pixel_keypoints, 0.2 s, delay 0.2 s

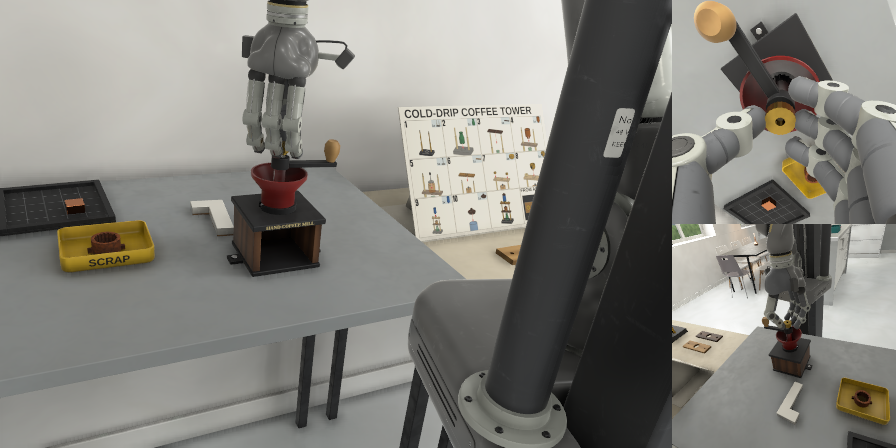R -88 -132 918, -10 90 43, -19 41 -89, 22, tips 0 -27 176, 30 12 177, 0 18 179, -30 13 177. Camera 491, 9 -90 -43

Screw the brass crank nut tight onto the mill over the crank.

R447258502450372489435374515t500505499i500499500m500493498r500499500
